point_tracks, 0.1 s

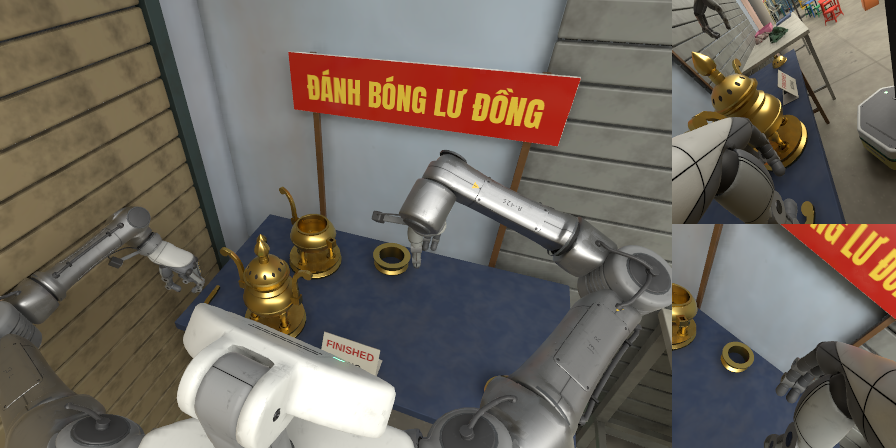R 186 65 906, 3 78 63, 36 -59 72, 45, tips 14 20 134, 25 81 135, 7 82 135, -12 82 131. L -400 179 1083, 3 80 61, -100 -3 9, 16, tips 16 -28 122, 18 -74 124, 7 -47 80, -11 -43 71. Base. Camera 944, -3 -78 -62
0: (423.3, 208.9, 0.831)
1: (414.7, 261.3, 0.882)
2: (420.7, 242.7, 0.929)
3: (0.014, 0.020, 0.134)
4: (0.025, 0.081, 0.135)
5: (0.007, 0.082, 0.135)
6: (-0.012, 0.082, 0.131)
10: (173.7, 256.4, 1.010)
11: (179.5, 289.4, 1.085)
12: (192.5, 290.0, 1.081)
13: (0.016, -0.028, 0.122)
14: (0.018, -0.074, 0.124)
15: (0.007, -0.047, 0.080)
16: (-0.011, -0.043, 0.071)
base: (0.000, 0.000, 0.000)

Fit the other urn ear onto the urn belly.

0: (423.3, 208.9, 0.832)
1: (414.7, 261.3, 0.883)
2: (420.7, 242.7, 0.930)
5: (0.007, 0.081, 0.135)
10: (185.0, 258.2, 1.056)
11: (190.1, 289.9, 1.130)
12: (201.9, 290.5, 1.127)
13: (0.016, -0.029, 0.122)
14: (0.018, -0.072, 0.123)
16: (-0.011, -0.044, 0.071)
